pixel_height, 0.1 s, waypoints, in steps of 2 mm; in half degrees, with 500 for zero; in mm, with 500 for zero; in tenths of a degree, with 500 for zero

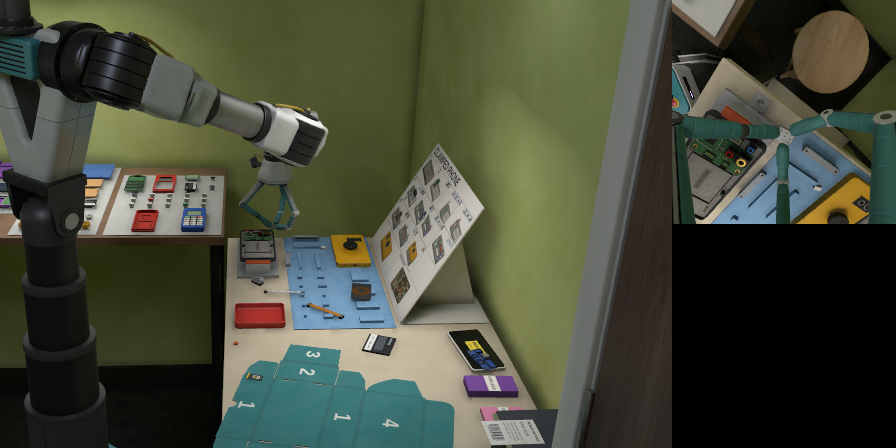R -119 859 1922, 0 100 0, 97 0 26, 16, tips 0 -12 166, 14 6 167, -15 7 167. Base. Camera 1677, 2 39 92, 100 -4 0

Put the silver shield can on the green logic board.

R262228422500510500486t500500500i495499498m505499498 B500500500
